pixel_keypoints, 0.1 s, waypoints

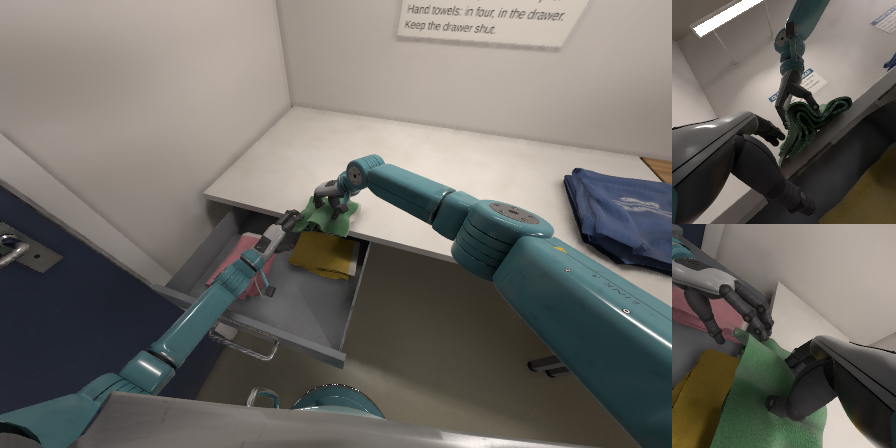R -24 -34 683, 0 64 77, -77 -49 41, 30, tips 16 24 124, 21 70 125, 4 68 125. L -125 23 682, 46 -18 87, -30 89 34, 90, tips 15 6 125, 21 -99 125, 4 -99 125. Base. Head 5 50. Camera 1350, 0 -64 -77

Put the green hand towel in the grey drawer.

R491437505501493495482474513t496477501i500519501m500514501 L430524501454531499462488503t500500500i500500500m500500500 B500500500 E499500
